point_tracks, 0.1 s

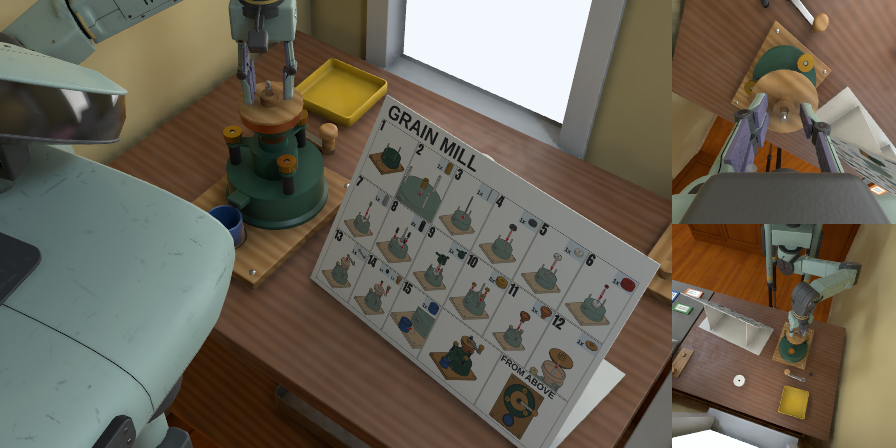R -96 -197 1245, 0 68 73, 100 3 -3, 42. Base. Camera 1004, -1 -68 -73
0: (262.5, 12.8, 1.157)
1: (246.3, 84.3, 1.246)
2: (289.3, 85.4, 1.244)
base: (0.000, 0.000, 0.000)

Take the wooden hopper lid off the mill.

0: (262.9, 18.3, 1.164)
1: (254.1, 89.5, 1.252)
2: (282.3, 90.2, 1.251)
